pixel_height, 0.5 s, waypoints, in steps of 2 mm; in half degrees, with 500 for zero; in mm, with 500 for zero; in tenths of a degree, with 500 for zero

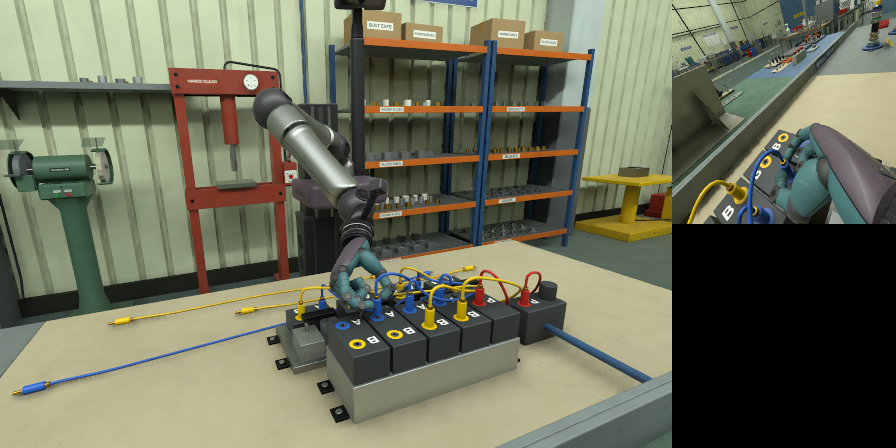R 63 267 505, 52 61 -60, -78 5 -63, 7, tips 19 32 106, 18 64 108, 7 45 63, -10 44 56, -22 42 51. Base. Camera 1212, -1 25 97, 100 3 0

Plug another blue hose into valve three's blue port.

R379298480492500509501t499499500i500499500m500498510r500498508l501498507 B500500499
